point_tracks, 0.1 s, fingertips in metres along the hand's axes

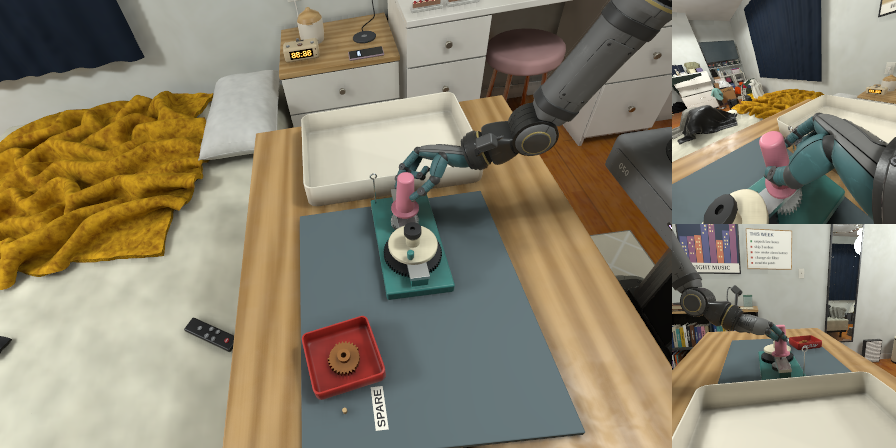R 124 -61 714, -58 79 20, -58 -58 57, 15, tips 13 20 104, 13 57 105, 6 38 53. Base. Camera 634, -14 -65 -75
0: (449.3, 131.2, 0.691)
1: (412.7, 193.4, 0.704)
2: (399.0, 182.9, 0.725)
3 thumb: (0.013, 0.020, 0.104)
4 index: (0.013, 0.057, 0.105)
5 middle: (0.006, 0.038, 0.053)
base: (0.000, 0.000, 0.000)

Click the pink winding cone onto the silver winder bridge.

0: (449.5, 132.8, 0.692)
1: (409.8, 192.4, 0.711)
2: (402.0, 186.4, 0.722)
3 thumb: (0.015, 0.036, 0.099)
4 index: (0.015, 0.041, 0.100)
